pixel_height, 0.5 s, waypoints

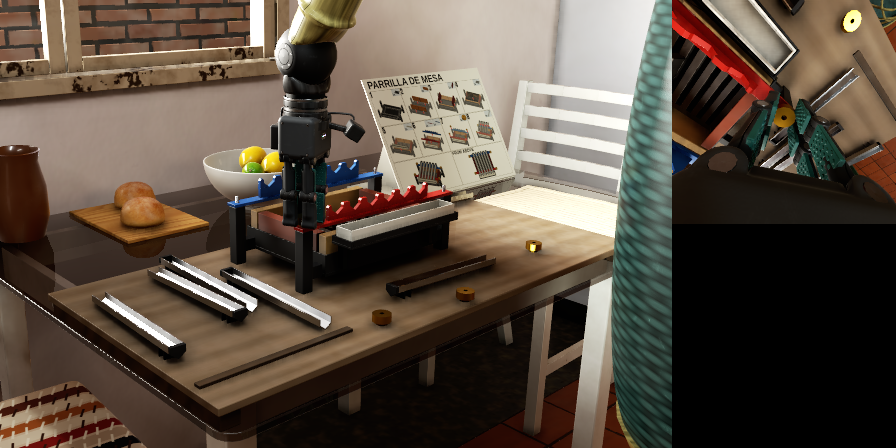R -42 351 1180, -1 100 -1, -33 -1 -94, 23. Base. Camera 515, 0 30 95, 100 -2 0

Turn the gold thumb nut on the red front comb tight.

R304211164500498500511 B500500500
